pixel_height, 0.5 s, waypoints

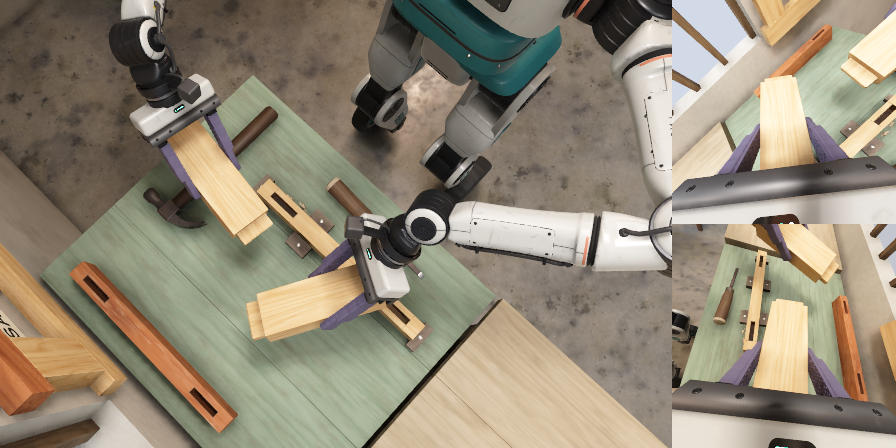R -210 944 286, 28 80 -53, -75 -17 -64, 75. L -17 935 73, -57 73 -37, -25 28 93, 75. Base. Camera 1144, 0 98 21, 100 0 0

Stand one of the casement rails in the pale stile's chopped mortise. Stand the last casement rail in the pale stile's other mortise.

R230172216506459550490 L368305236447551460490
